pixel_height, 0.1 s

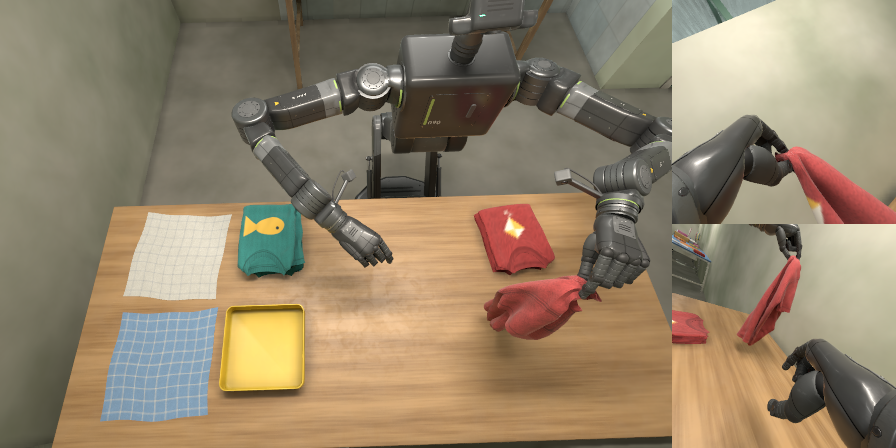R 99 842 309, 42 89 -16, 66 -42 -62, 33, tips 15 14 125, 15 79 125, 6 44 74, -10 41 66, -21 39 60. L 426 622 162, -30 64 -71, 25 77 59, 0, tips 16 -39 123, 16 -56 125, 7 -45 63, -10 -43 56, -22 -42 51. Base. Camera 1074, -1 91 42, 100 1 0

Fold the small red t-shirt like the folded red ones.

R378252232500500500501t500500500i500500500m500500500l500500500 L583288452t500489496i502512496m500500500r500500500l501501500 B500500500
